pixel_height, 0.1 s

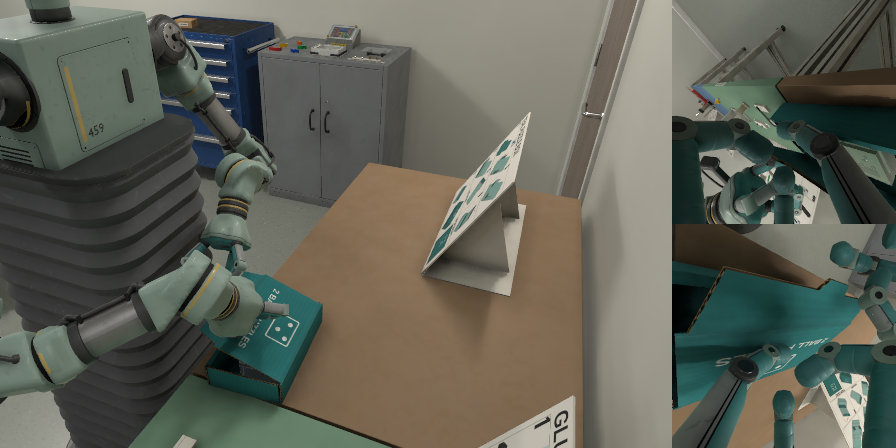R -139 592 646, 16 78 61, 46 -61 65, 10, tips 0 0 147, 17 9 108, -17 10 109. L -220 603 724, -12 65 -75, 27 75 60, 9, tips 0 0 147, 16 -9 108, -16 -9 108. Base. Camera 688, 0 53 85, 100 -1 0

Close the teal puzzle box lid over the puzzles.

R252317096500500500501t500500500i500500501m500500500 L215290092501500500501t500500500i500500500m500500500 B500500500
